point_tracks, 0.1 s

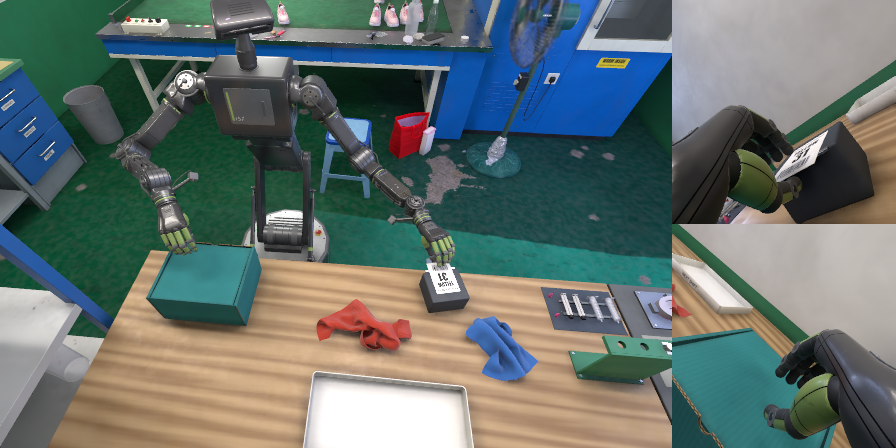R -435 63 1041, 28 83 49, 34 39 -86, 32, tips 15 22 124, 21 70 125, 4 70 125, -13 70 122, -28 73 110. L 335 126 1136, 25 97 1, -17 4 98, 26, tips 14 -27 124, 21 -67 126, 4 -67 125, -12 -68 121, -28 -70 109. Base. Camera 1045, 0 -63 -77
0: (171.2, 210.5, 0.983)
1: (191.7, 240.2, 1.064)
2: (191.4, 247.8, 1.019)
3: (0.015, 0.022, 0.124)
4: (0.021, 0.070, 0.125)
5: (0.004, 0.070, 0.125)
6: (-0.013, 0.070, 0.122)
7: (-0.028, 0.073, 0.110)
10: (427.4, 226.0, 1.135)
11: (433.2, 260.7, 1.158)
12: (439.6, 261.7, 1.114)
13: (0.014, -0.027, 0.124)
14: (0.021, -0.067, 0.126)
15: (0.004, -0.067, 0.125)
16: (-0.012, -0.068, 0.121)
17: (-0.028, -0.070, 0.109)
base: (0.000, 0.000, 0.000)

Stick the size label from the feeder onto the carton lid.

0: (159.8, 217.5, 0.960)
1: (181.7, 246.7, 1.042)
2: (183.8, 253.6, 1.002)
3: (0.015, 0.025, 0.124)
4: (0.021, 0.068, 0.125)
5: (0.004, 0.068, 0.125)
7: (-0.028, 0.072, 0.110)
10: (427.8, 226.5, 1.134)
11: (434.2, 261.3, 1.153)
12: (439.3, 262.1, 1.117)
13: (0.015, -0.032, 0.124)
14: (0.021, -0.061, 0.126)
15: (0.004, -0.063, 0.125)
16: (-0.012, -0.064, 0.121)
17: (-0.028, -0.065, 0.109)
